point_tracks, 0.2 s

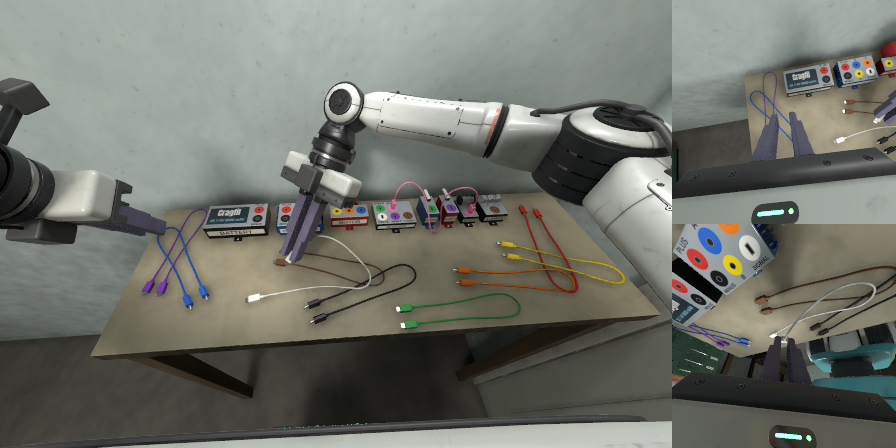R -80 50 449, -38 88 28, 79 47 -39, 12. L -304 5 395, -2 21 98, 100 -2 3, 21. Base. Head -2 50. Camera 1339, 0 -65 -76
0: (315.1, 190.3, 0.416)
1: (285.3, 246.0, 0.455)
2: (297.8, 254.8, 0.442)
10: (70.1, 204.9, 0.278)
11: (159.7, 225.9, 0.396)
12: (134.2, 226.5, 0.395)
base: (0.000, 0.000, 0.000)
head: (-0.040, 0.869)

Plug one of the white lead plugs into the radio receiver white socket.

0: (314.8, 182.7, 0.407)
1: (296.8, 244.5, 0.449)
2: (306.3, 248.4, 0.444)
10: (69.9, 204.7, 0.278)
11: (159.7, 225.7, 0.396)
12: (134.1, 226.3, 0.395)
